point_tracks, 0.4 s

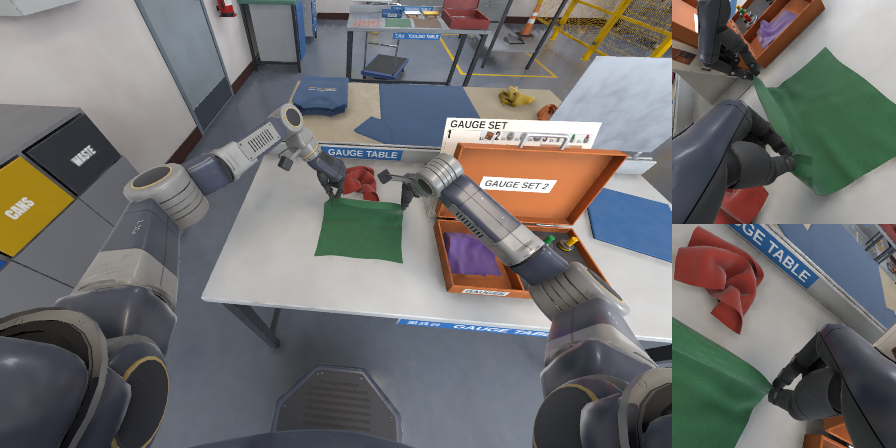R 204 -61 701, 0 61 79, 13 -78 61, 0, tips 16 38 125, 17 51 126, 6 45 63, -10 43 56, -22 42 51. L -13 -88 701, 0 60 80, -98 -16 12, 0, tips 15 -47 124, 15 -60 126, 6 -45 63, -10 -43 56, -22 -42 51. Base. Head 5 52. Camera 605, 0 -61 -79
0: (413.9, 171.2, 0.606)
1: (403.3, 205.2, 0.695)
2: (403.0, 200.3, 0.707)
3: (0.016, 0.038, 0.125)
4: (0.017, 0.051, 0.126)
5: (0.006, 0.045, 0.063)
6: (-0.010, 0.043, 0.056)
7: (-0.022, 0.042, 0.051)
10: (329.9, 161.1, 0.605)
11: (327.5, 193.2, 0.702)
12: (334.0, 194.2, 0.700)
13: (0.015, -0.047, 0.124)
14: (0.015, -0.060, 0.126)
15: (0.006, -0.045, 0.063)
16: (-0.010, -0.043, 0.056)
17: (-0.022, -0.042, 0.051)
base: (0.000, 0.000, 0.000)
head: (0.088, 0.908)

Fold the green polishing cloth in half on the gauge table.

0: (414.0, 172.9, 0.603)
1: (403.4, 206.9, 0.692)
2: (403.1, 201.8, 0.705)
3: (0.019, 0.070, 0.111)
4: (0.023, 0.021, 0.110)
6: (-0.011, 0.043, 0.056)
7: (-0.021, 0.041, 0.052)
10: (329.3, 163.3, 0.603)
11: (326.9, 195.2, 0.700)
12: (333.5, 196.2, 0.698)
13: (0.019, -0.074, 0.111)
14: (0.021, -0.031, 0.112)
